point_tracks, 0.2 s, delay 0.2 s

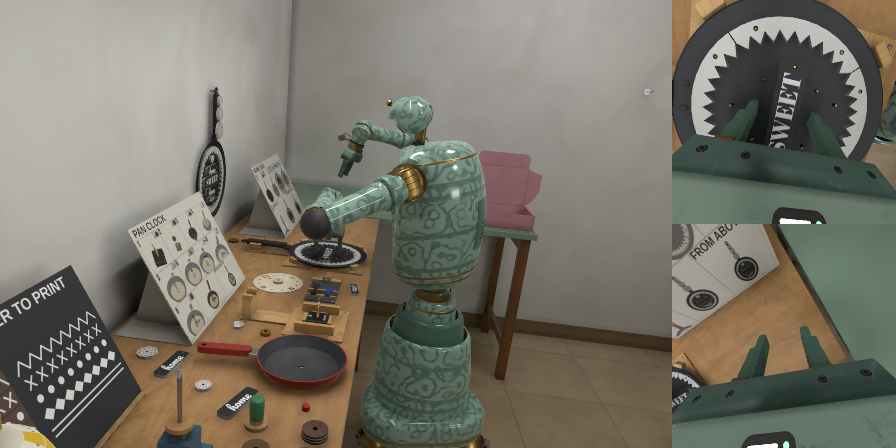R 33 -221 2273, -38 84 40, 45 -21 87, 44. L -29 94 1847, -4 83 56, 99 11 -10, 69. Base. Camera 631, 8 -96 -28
0: (353.2, 148.3, 2.225)
1: (339.3, 173.6, 2.245)
2: (345.6, 171.7, 2.300)
10: (327.8, 221.4, 1.779)
11: (339.2, 250.7, 1.842)
12: (314.5, 247.8, 1.851)
base: (0.000, 0.000, 0.000)

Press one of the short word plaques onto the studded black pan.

0: (353.1, 148.3, 2.224)
1: (339.2, 173.6, 2.245)
2: (345.6, 171.8, 2.300)
10: (327.5, 215.4, 1.770)
11: (339.0, 245.0, 1.833)
12: (314.1, 242.1, 1.842)
